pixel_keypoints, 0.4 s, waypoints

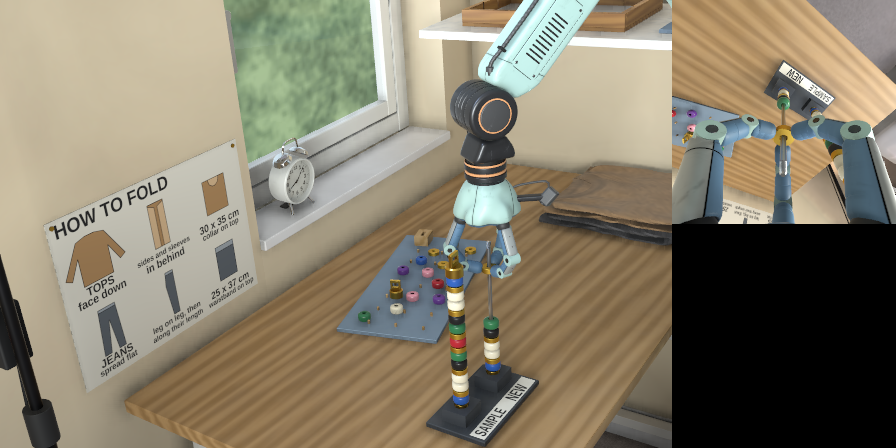R 229 71 1307, 10 91 40, -55 38 -74, 19, tips 0 -19 133, 15 9 132, -15 7 133. Base. Camera 817, -10 -91 -40

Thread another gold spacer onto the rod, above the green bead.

R647414486657517491641538482t500492501i507503500m493505500 B500500500
